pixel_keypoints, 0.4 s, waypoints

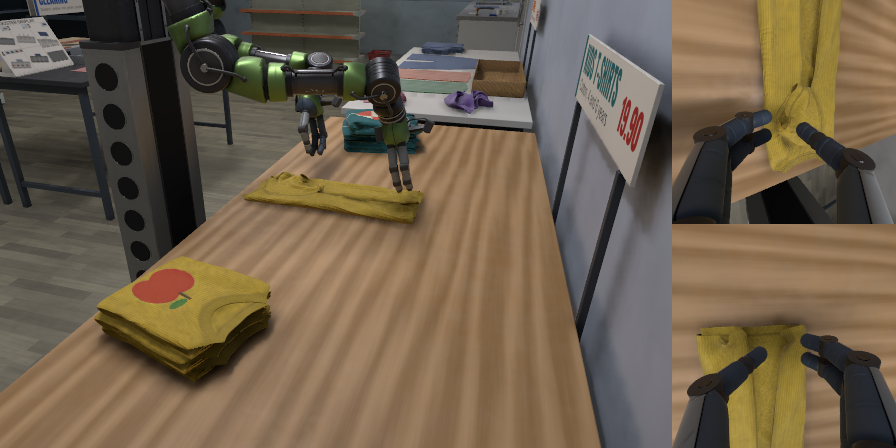R 156 -94 1127, 20 95 22, -24 27 -93, 36, tips 0 -27 146, 12 26 146, -12 26 146. L -61 -197 1297, 5 100 -1, -39 1 -92, 26, tips 0 22 145, 12 -22 146, -12 -21 146. Base. Camera 504, 0 -89 -45

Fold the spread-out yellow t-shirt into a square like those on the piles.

R553358430560421468565440473t500500500i500501500m500500501 L502287448504359460516358463t500500500i500500500m500500500
